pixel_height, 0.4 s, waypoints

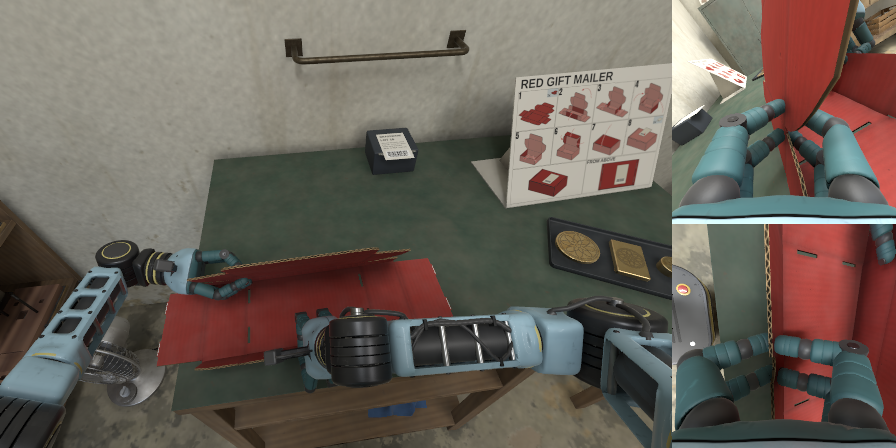R -44 557 222, -32 87 37, -15 -43 89, 0, tips 19 -15 108, 19 -1 103, -19 0 103, -19 -14 108. L -171 520 334, 99 11 -5, -10 47 -88, 0, tips 19 8 131, 19 -5 130, -19 -5 129, -19 8 131. Base. Camera 592, 0 75 67, 100 0 0

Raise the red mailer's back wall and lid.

R308337033458500494500t500506496i500494494m500493493r500510494 L242261080456478486500t500479489i500529481m500524485r500470480 B500500500
